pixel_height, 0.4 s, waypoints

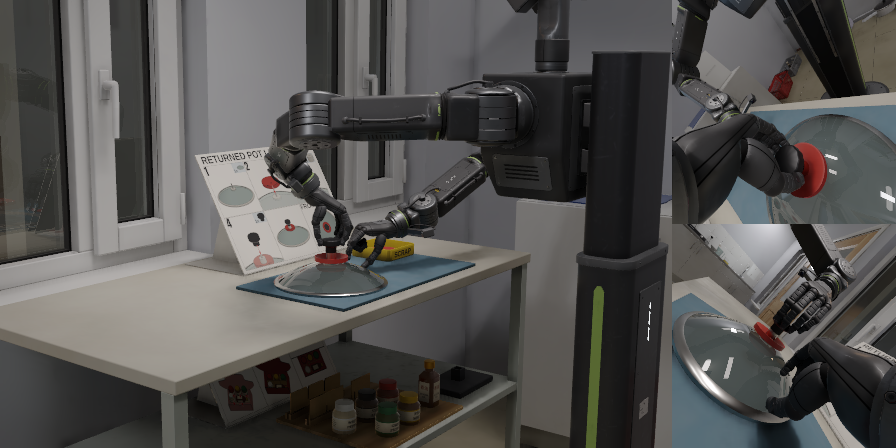R 48 451 2047, -48 85 -22, -77 -53 -35, 19, tips 12 17 104, 13 62 105, 5 36 62, -8 34 55, -18 32 50. L -9 391 1969, -1 100 0, -97 0 -23, 34, tips 15 -16 104, 18 -63 105, 3 -63 105, -11 -56 102, -23 -59 92. Base. Camera 494, 0 18 98, 100 0 0

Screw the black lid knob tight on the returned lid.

R355260042500500500499t502501500m500500499r500500500l500500500 L330239103500523499485t497481496i499512498m500505499r500500500l500500500 B500500500
